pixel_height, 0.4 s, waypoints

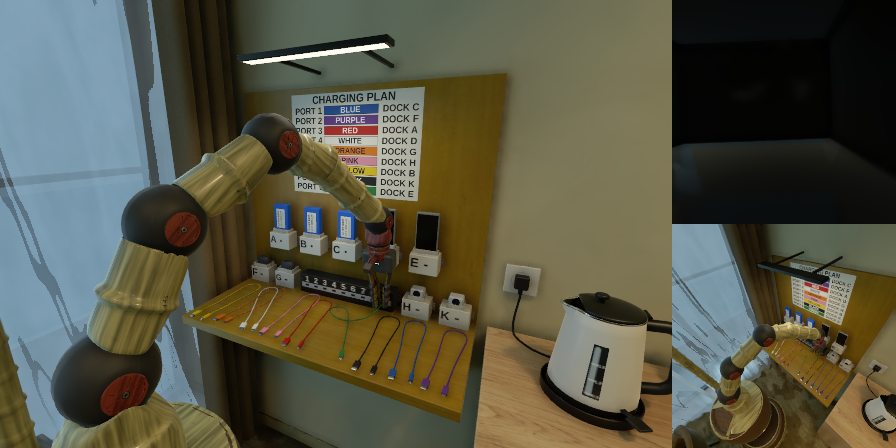R 140 501 930, 8 98 15, 89 0 -45, 17. Base. Camera 552, 0 26 97, 100 0 0

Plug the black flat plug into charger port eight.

R380299051500500500513 B500500500
